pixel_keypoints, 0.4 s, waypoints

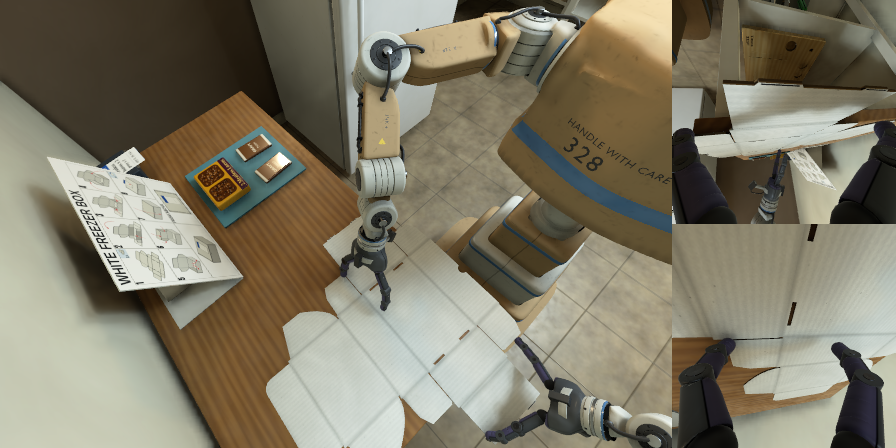R 65 154 730, -6 78 63, 68 49 -54, 114, tips 0 -66 146, 0 65 147. L 342 336 638, -58 8 81, -54 71 -46, 126, tips 0 101 126, 0 -104 127. Base. Camera 1574, -8 -45 -89

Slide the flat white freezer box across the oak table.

R556556468535578485574628484t500504501i500500500 L753783487668779510699696494i500502501 B500501500
